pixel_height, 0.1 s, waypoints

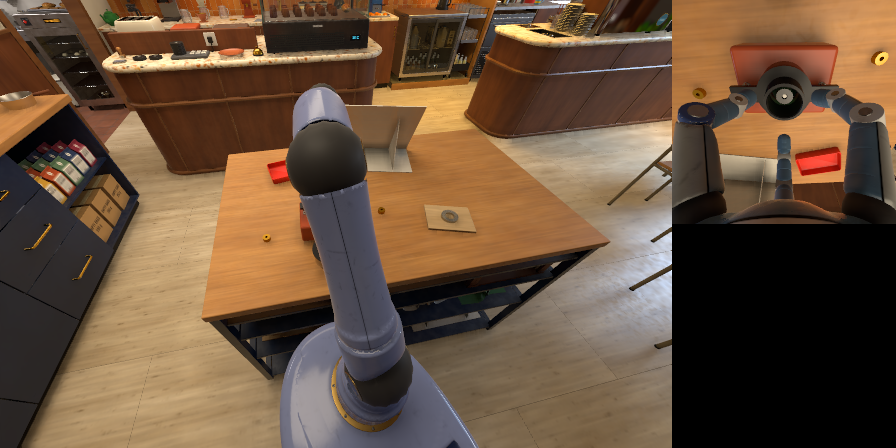R -33 476 572, -1 100 0, -92 -1 39, 68, tips 0 -42 147, 36 21 147, -36 21 146. Base. Head -30 48. Camera 645, 0 74 67, 100 0 0

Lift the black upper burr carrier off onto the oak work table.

R324196138500500500501t500500500i500500500m500500500 B500500500
